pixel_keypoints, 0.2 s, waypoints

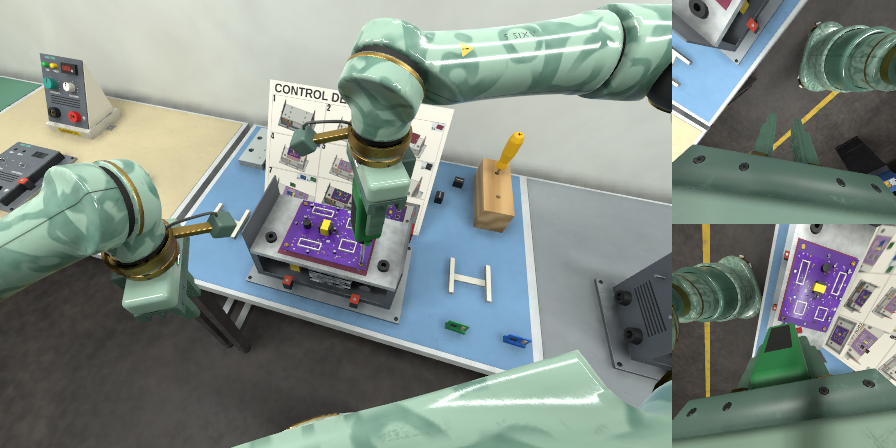R 48 -15 456, 0 59 81, -20 -79 58, 42. L -209 111 444, 0 61 79, 23 77 -60, 22. Base. Camera 646, 0 -59 -80

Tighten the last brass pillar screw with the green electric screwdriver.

R541387493537503503527462489 L317547503354634502356594502 B500500501
